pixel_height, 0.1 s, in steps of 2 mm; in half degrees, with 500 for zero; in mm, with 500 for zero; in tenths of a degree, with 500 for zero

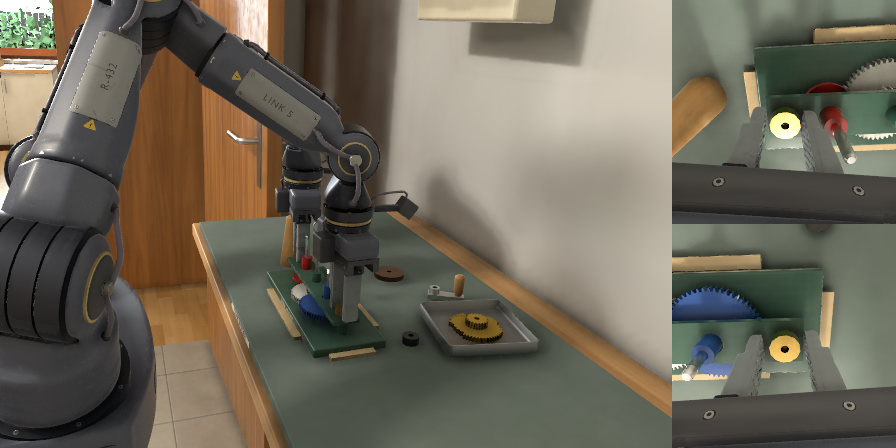R 29 379 753, 1 100 0, 39 0 -92, 34. L -44 378 959, 0 100 0, 20 0 -98, 29. Base. Camera 1330, 2 32 95, 100 -5 0

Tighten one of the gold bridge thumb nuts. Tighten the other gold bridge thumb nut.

R342305476500500500501 L299250476500500500504 B500500500
